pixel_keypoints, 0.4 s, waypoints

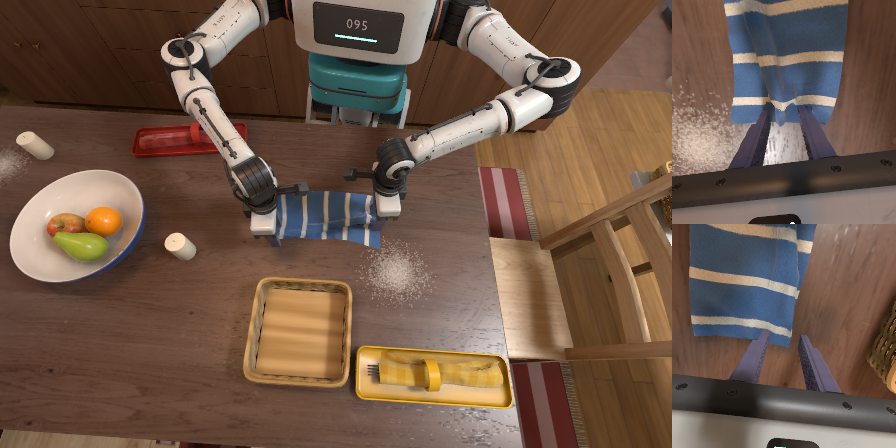R -155 24 803, -1 42 91, 4 90 -42, 45. L 109 -15 827, -2 43 90, -5 -90 43, 42. Base. Camera 754, 2 -43 -90

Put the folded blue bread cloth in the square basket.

R434464463444481468441517467 L549444443542464454541500447 B500500500
